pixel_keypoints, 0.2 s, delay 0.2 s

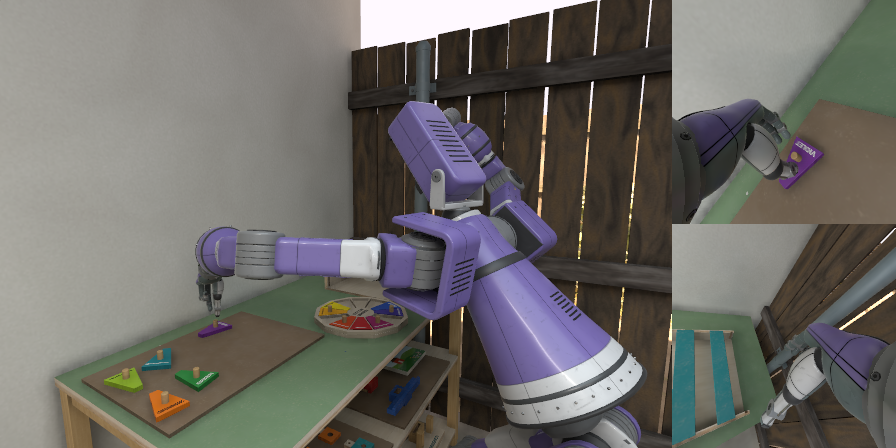R 350 -176 1405, 2 99 14, -21 -14 97, 96, tips 15 -12 123, 21 106 124, 4 106 125, -13 107 122. L -351 247 1087, 2 99 15, 49 12 -86, 39, tips 15 -20 125, 24 -73 125, 6 -74 125, -10 -40 66. Base. Camera 469, -2 -99 -14

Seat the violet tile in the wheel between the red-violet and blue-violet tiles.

R592380500t500500500i500500500m500500500r500500500 L375570502380634504376625498t500500500i500500500m500500500r500500500 B500500500
